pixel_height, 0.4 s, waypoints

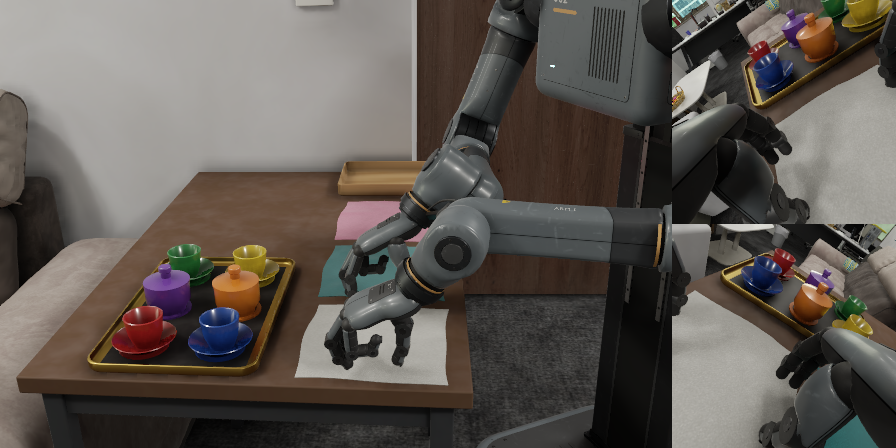R 44 554 1040, -3 99 -14, -99 -2 11, 50, tips 17 13 124, 27 80 125, 6 80 125, -13 40 67. L 27 555 872, -1 99 13, 99 2 -10, 51, tips 17 -13 124, 27 -80 125, 6 -80 125, -13 -40 67. Base. Camera 584, -2 38 92, 100 4 0

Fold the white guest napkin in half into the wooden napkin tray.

R377301018500500500499t500500500i500500500m500500500r500500500 L371359018501500500501t500500500i500500500m500500500r500500500
